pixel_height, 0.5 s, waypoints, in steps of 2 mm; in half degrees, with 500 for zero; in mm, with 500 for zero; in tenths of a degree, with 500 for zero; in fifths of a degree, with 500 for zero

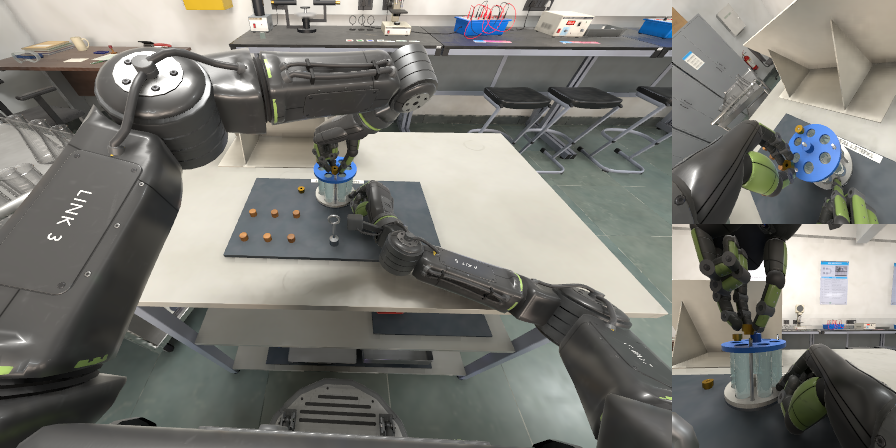R 42 398 452, -52 57 64, 35 -54 77, 0, tips 21 44 81, 17 51 125, 6 43 74, -10 41 66, -22 39 60. L 0 294 436, -8 100 4, 88 9 -46, 10, tips 15 -34 124, 24 -58 125, 6 -60 125, -10 -43 56, -22 -42 51. Base. Head 2 48. Camera 1274, 0 74 67, 100 0 0

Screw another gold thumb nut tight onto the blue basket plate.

R351198435498500500501t500500500i500502500m500500500r500499501l500500501 L335167487500500500490t501492497i499504499m500505498r500500500l501500501 B500500500
